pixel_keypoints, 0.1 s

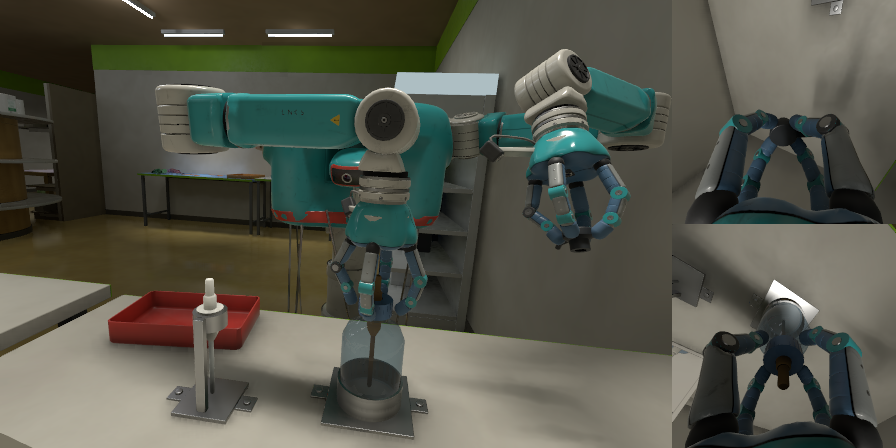R 50 96 404, -5 98 19, 93 11 -34, 48, tips 0 -31 123, 31 0 123, 0 31 123, -31 0 123. L 279 9 372, -9 94 -34, -64 21 74, 23, tips 0 17 123, 18 0 122, 0 -19 122, -18 0 122. Base. Camera 309, 5 -98 -19

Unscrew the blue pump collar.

R546473500519601528561627470t500500500i500500500m500500500r501500500 L722380500723514486751508516t500486493i479497488m501522487r521497488 B500500500
